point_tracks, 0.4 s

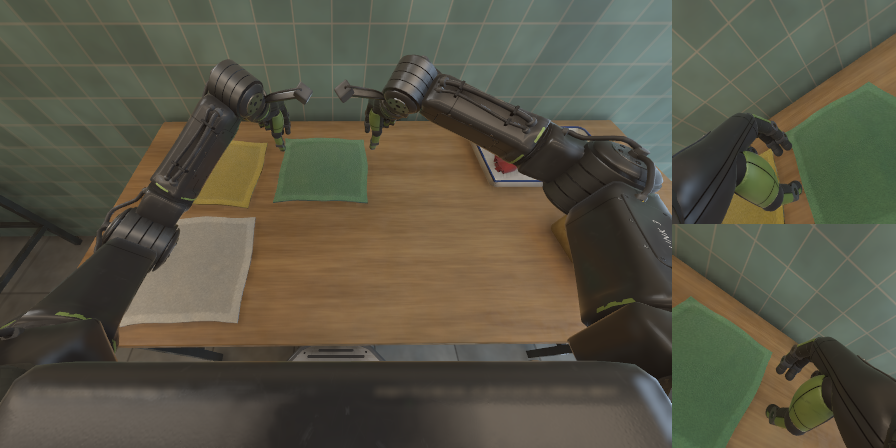R 89 -217 606, -5 47 88, -1 -88 47, 40, tips 15 19 124, 24 74 125, 6 74 125, -10 41 66, -21 39 59. L -132 -215 611, 7 47 88, 2 88 -47, 40, tips 15 -19 124, 24 -74 125, 6 -75 125, -10 -40 66, -22 -39 60. Base. Head 0 57. Camera 540, 0 -54 -84
0: (381.9, 88.6, 0.500)
1: (372.2, 143.9, 0.592)
2: (370.2, 126.6, 0.620)
3: (0.015, 0.019, 0.124)
4: (0.024, 0.074, 0.125)
5: (0.006, 0.074, 0.125)
6: (-0.010, 0.041, 0.066)
7: (-0.021, 0.039, 0.059)
10: (267.2, 91.3, 0.506)
11: (281.0, 145.6, 0.597)
12: (283.0, 128.2, 0.626)
13: (0.015, -0.019, 0.124)
14: (0.024, -0.074, 0.125)
15: (0.006, -0.075, 0.125)
16: (-0.010, -0.040, 0.066)
17: (-0.022, -0.039, 0.060)
base: (0.000, 0.000, 0.000)
head: (-0.001, 0.999)

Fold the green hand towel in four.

0: (382.5, 88.7, 0.500)
1: (372.5, 144.0, 0.592)
2: (370.5, 126.7, 0.620)
10: (267.7, 91.2, 0.505)
11: (281.4, 145.5, 0.597)
12: (283.4, 128.1, 0.625)
13: (0.015, -0.020, 0.124)
17: (-0.021, -0.039, 0.060)
base: (-0.001, 0.039, 0.002)
